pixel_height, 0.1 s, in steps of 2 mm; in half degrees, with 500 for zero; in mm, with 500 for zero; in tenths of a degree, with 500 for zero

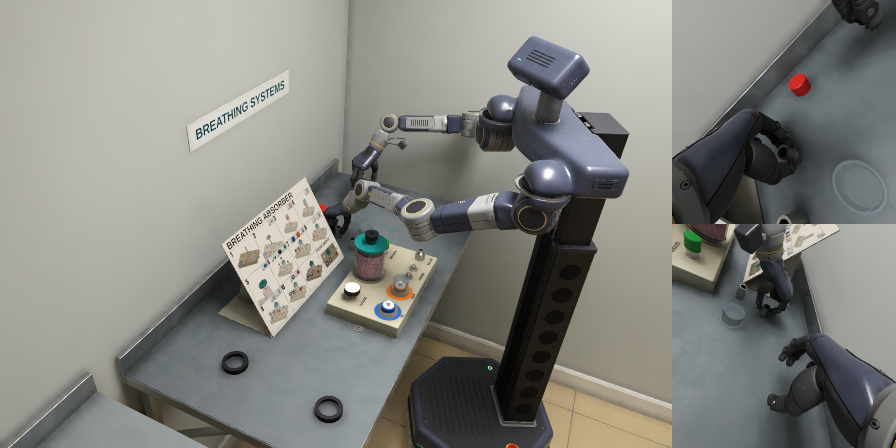R 137 999 1754, 0 100 0, -78 0 -62, 53, tips 15 13 124, 24 81 125, 6 81 125, -9 41 66, -22 40 59. L 39 1075 1566, -2 100 1, 80 2 -59, 17, tips 15 -29 125, 24 -60 126, 7 -61 126, -10 -40 66, -22 -39 60. Base. Camera 1928, 2 56 83, 100 -3 0

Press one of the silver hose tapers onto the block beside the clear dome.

R364183464500500500501t500500500i500500500m500500500r500500500l500500500 L337228427500500500483t501485496i499505498m499508497r500500497l501500497 B500500500
